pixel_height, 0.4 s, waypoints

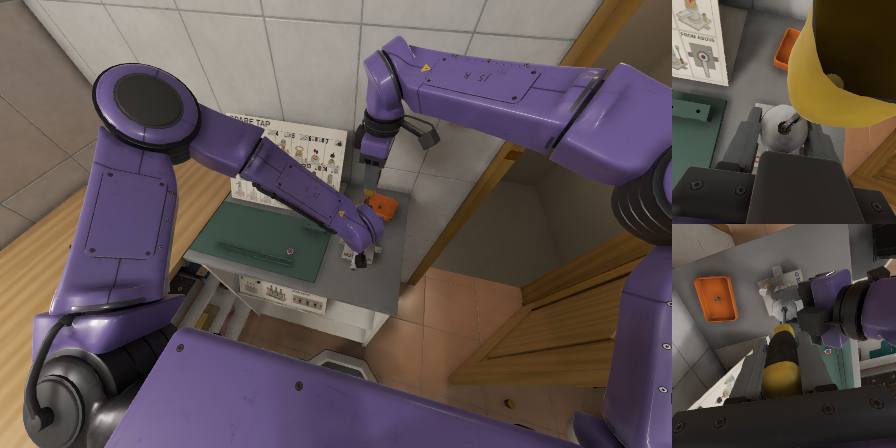R 83 354 380, -1 100 0, -35 0 -94, 30. L 80 511 379, 17 74 65, 97 0 -26, 47. Base. Head 14 54. Camera 661, 0 81 58, 100 0 0

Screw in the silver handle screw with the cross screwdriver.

R372175313500509499490 L363219151500500500489 B500500500 E499500
